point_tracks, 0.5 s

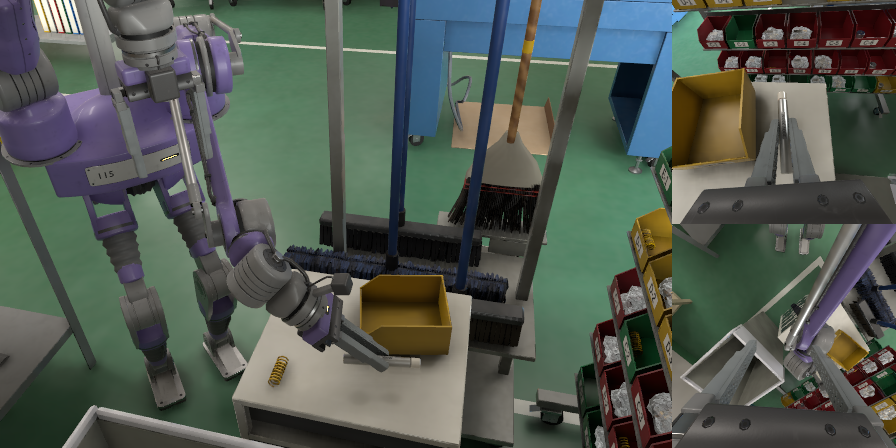R -219 -89 752, 2 80 60, 86 -33 40, 80. L 68 210 867, 74 57 35, -9 60 -79, 13. Camera 751, -2 -80 -60
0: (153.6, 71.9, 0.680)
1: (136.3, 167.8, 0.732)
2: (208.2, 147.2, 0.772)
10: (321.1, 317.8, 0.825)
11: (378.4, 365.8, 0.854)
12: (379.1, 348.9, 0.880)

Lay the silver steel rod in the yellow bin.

0: (153.6, 71.9, 0.680)
1: (136.2, 167.7, 0.732)
2: (208.2, 147.1, 0.772)
10: (340.9, 269.3, 0.848)
11: (396.5, 306.5, 0.895)
12: (394.1, 297.8, 0.911)
